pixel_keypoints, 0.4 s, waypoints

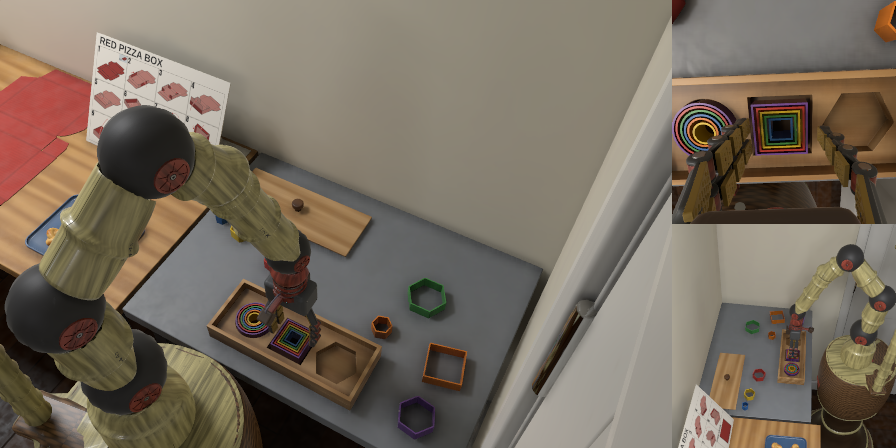R -86 221 1339, 0 63 78, 87 38 -30, 77. Base. Camera 1253, 0 -63 -78

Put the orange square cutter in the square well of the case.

R503610479477642481527672481 B500500500
